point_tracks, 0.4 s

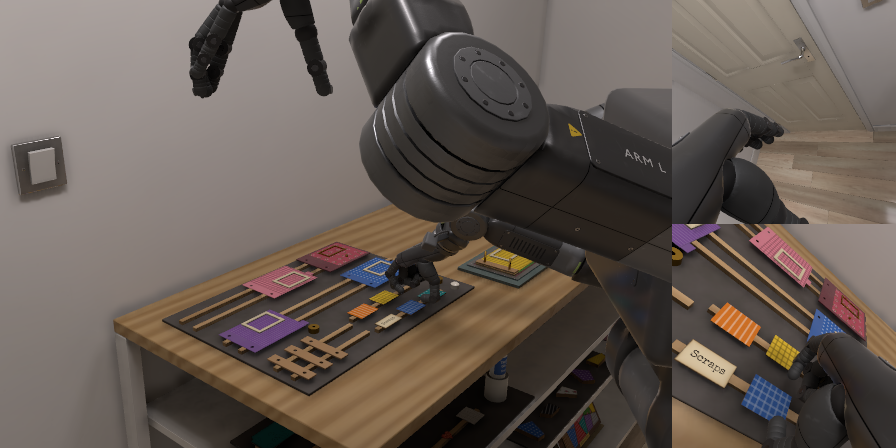R 149 146 1371, -1 94 35, -76 -23 61, 25, tips 17 19 107, 16 75 108, 6 43 74, -10 41 66, -21 39 60. L -71 -142 710, 0 94 35, 100 3 -8, 96, tips 15 12 123, 21 -106 124, 4 -106 125, -13 -107 122, -28 -104 102. Base. Camera 646, 0 -94 -35
0: (414.3, 241.0, 1.329)
1: (421.2, 301.5, 1.357)
2: (402.1, 294.7, 1.384)
3: (0.017, 0.019, 0.107)
4: (0.016, 0.075, 0.108)
5: (0.006, 0.043, 0.074)
6: (-0.010, 0.041, 0.066)
7: (-0.021, 0.039, 0.060)
10: (260.3, -44.8, 0.668)
11: (321.5, 83.2, 0.705)
12: (208.2, 81.3, 0.715)
13: (0.015, 0.012, 0.123)
14: (0.021, -0.106, 0.124)
15: (0.004, -0.106, 0.125)
16: (-0.013, -0.107, 0.122)
17: (-0.028, -0.104, 0.102)
base: (0.000, 0.000, 0.000)

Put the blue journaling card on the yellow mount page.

0: (412.8, 251.9, 1.333)
1: (419.9, 311.9, 1.361)
2: (400.9, 305.0, 1.388)
7: (-0.022, 0.039, 0.060)
10: (260.3, -44.8, 0.668)
11: (321.5, 83.2, 0.705)
12: (208.2, 81.2, 0.715)
